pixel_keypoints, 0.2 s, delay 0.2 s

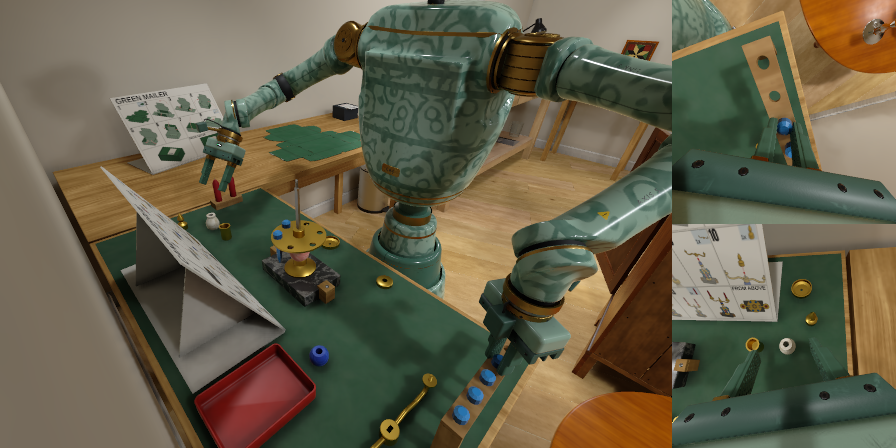R -349 -115 917, -34 94 2, -85 -31 43, 68. L 255 211 504, -3 84 54, 23 53 -81, 20. Base. Camera 546, 3 -84 -54

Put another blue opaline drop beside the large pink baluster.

R391379500 L693604473670696493661679462 B500500500
